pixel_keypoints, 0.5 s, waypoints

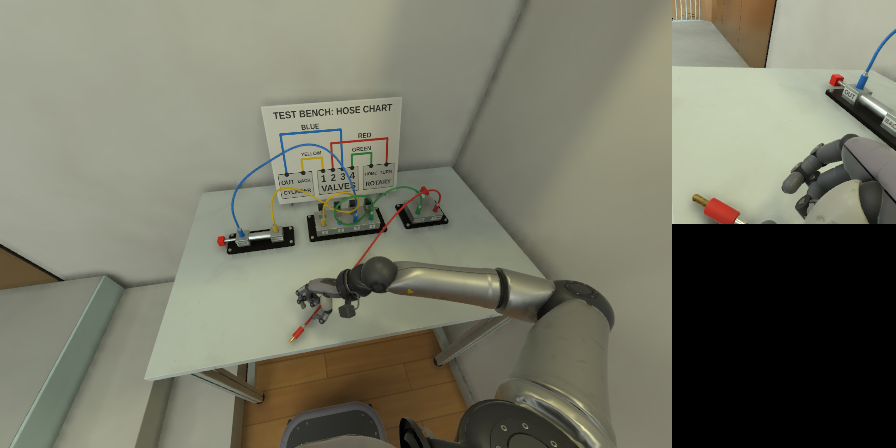R -63 206 541, -37 87 31, -77 -48 43, 15, tips 14 20 90, 14 59 92, 6 36 62, -8 34 55. Base. Camera 581, 0 -67 -74

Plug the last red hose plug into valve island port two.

R480594502468665499456647504t501500500i500501500m500500500r500500500 B500500500
